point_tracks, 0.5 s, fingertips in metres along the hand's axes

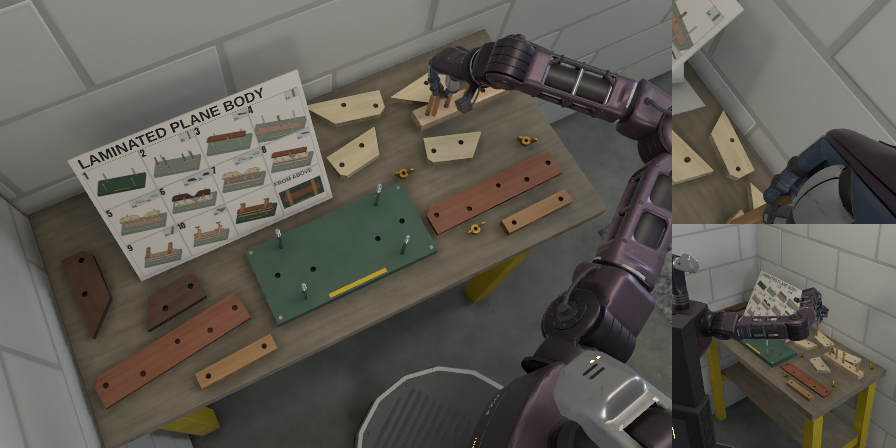R 187 -239 1107, -1 35 94, -64 -72 26, 2, tips 13 31 104, 20 43 105, 5 47 105, -8 35 49, -18 34 44. Base. Camera 1177, 1 -35 -94
0: (451.7, 48.2, 0.995)
1: (443.4, 93.4, 1.105)
2: (435.2, 85.3, 1.110)
3 thumb: (0.013, 0.031, 0.104)
4 index: (0.020, 0.043, 0.105)
5 middle: (0.005, 0.047, 0.105)
6 ring: (-0.008, 0.035, 0.049)
7 little: (-0.018, 0.034, 0.044)
base: (0.000, 0.000, 0.000)

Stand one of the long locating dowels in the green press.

0: (396.9, 94.9, 0.962)
1: (393.8, 135.9, 1.072)
2: (384.8, 129.3, 1.077)
3 thumb: (0.014, 0.039, 0.102)
4 index: (0.019, 0.040, 0.104)
5 middle: (0.005, 0.042, 0.103)
